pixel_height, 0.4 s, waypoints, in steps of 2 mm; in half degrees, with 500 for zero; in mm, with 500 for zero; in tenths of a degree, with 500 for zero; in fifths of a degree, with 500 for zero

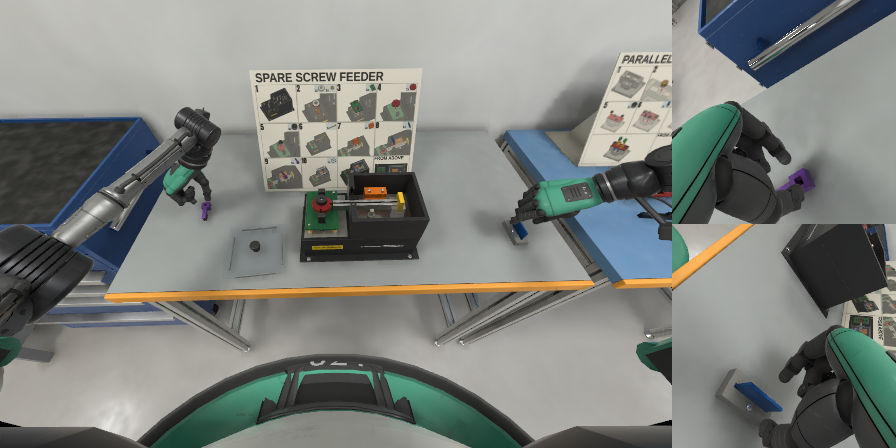R 453 460 350, -1 96 28, -100 0 -3, 25, tips 15 18 124, 15 73 125, 6 43 74, -10 40 66, -21 39 60. L -361 475 436, 8 100 2, 98 -8 20, 11, tips 15 -28 124, 15 -66 126, 6 -43 74, -10 -40 66, -21 -39 60. Base. Head 0 52. Camera 1414, 0 80 59, 100 0 0

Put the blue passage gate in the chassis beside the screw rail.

R520225467500500500484t500509500i500490500m500500500r500500500l500500499 L198197469500500500499t500501500i500500500m500500500r500500500l500500500 B500500500
